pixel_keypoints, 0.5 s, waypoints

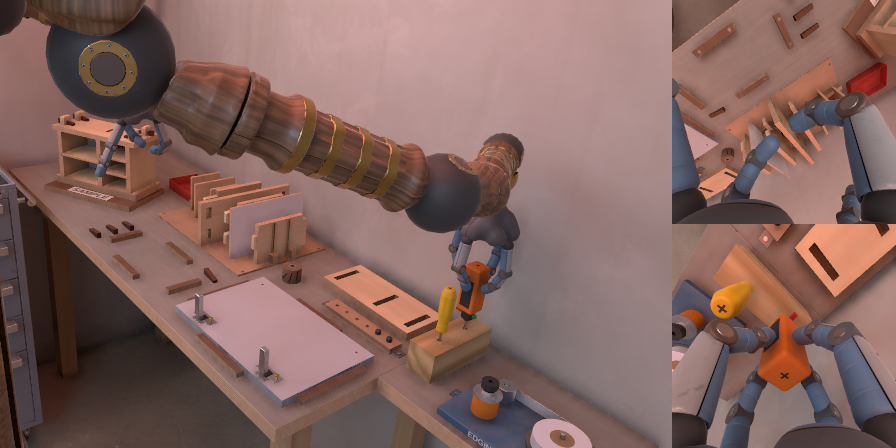R 296 119 1346, -10 91 41, 76 -20 62, 36, tips 0 -27 178, 28 0 179, 0 28 179, -28 0 179. L -471 -188 1590, -2 74 67, -82 -39 41, 23, tips 0 21 163, 146 0 157, 0 -21 163, -146 0 158. Base. Camera 822, 10 -91 -41

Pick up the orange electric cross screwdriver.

R649497496633577499644570493t500534478i455500465m500452464r549499464 L304326501308384499318391501t500500500i500500500m500500500r500500500 B500500500
